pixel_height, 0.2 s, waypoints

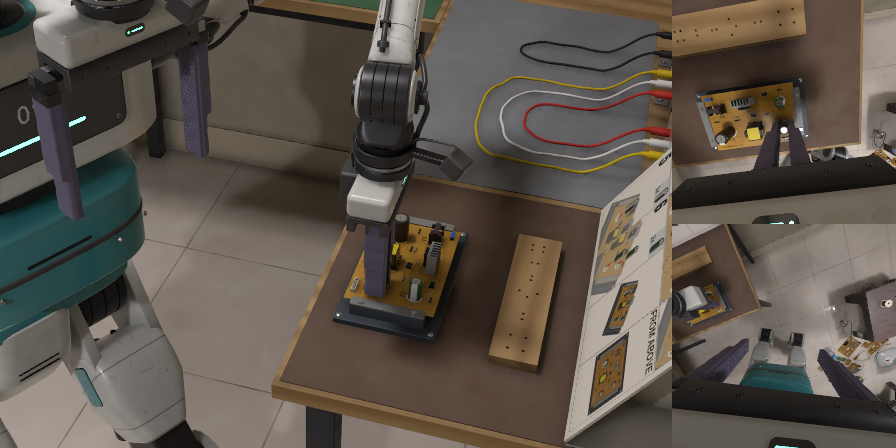R -171 560 775, 0 100 0, -71 0 -70, 128. L 66 837 945, 1 100 0, -29 0 -96, 14. Base. Camera 877, 1 62 78, 100 -2 0

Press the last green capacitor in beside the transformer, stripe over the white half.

R136170317500500500500 L377276043500500501486 B500500500
